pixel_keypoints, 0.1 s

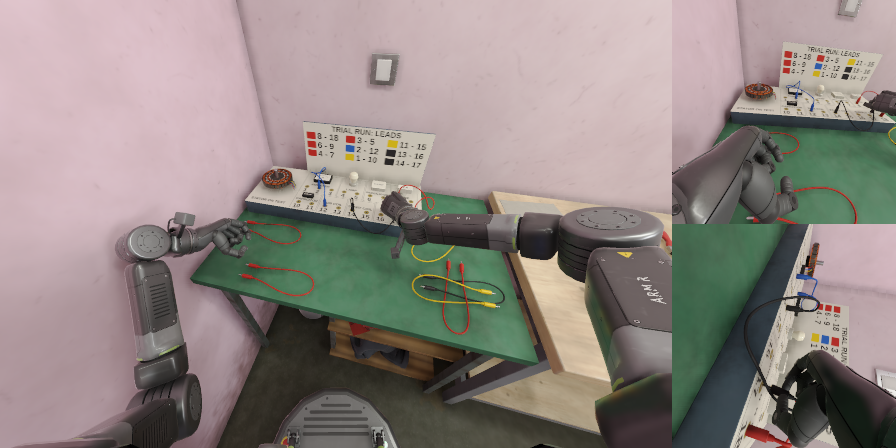R 218 -55 777, 52 -13 85, -77 -49 40, 0, tips 19 36 106, 19 57 108, 6 45 63, -10 43 56, -22 42 51. L -233 57 605, 67 51 54, 4 71 -71, 11, tips 17 -28 106, 17 -66 107, 6 -43 75, -10 -40 66, -21 -39 60. Base. Head 0 45. Camera 1457, 0 -70 -71

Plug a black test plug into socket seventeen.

R550478497564476497559472497t501509495i502492496m500500500r500500500l500500500 L370496500412535505415526495t500500500i500500500m499500500r500500500l501500500 B500500500 E500500
